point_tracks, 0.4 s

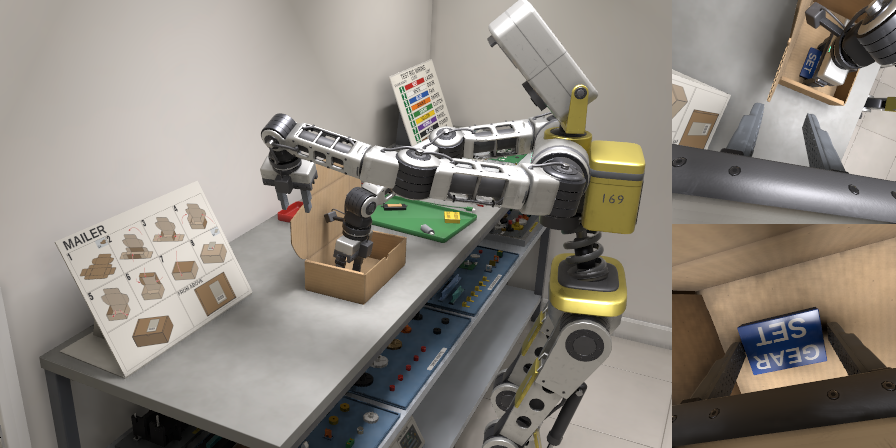R 28 132 1847, -15 88 45, 48 -34 81, 91. L -89 -43 1656, 12 69 72, 95 13 -29, 44. Base. Camera 1699, 0 -92 -38
0: (354.1, 234.1, 1.792)
1: (335.6, 285.0, 1.802)
2: (356.4, 267.4, 1.892)
10: (286.1, 163.8, 1.570)
11: (308.7, 205.5, 1.647)
12: (282.0, 202.0, 1.665)
base: (0.000, 0.000, 0.000)

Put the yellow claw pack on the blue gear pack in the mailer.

0: (355.5, 224.1, 1.780)
1: (336.9, 275.4, 1.789)
2: (357.8, 258.2, 1.879)
10: (286.1, 163.8, 1.570)
11: (308.7, 205.5, 1.647)
12: (282.0, 202.0, 1.666)
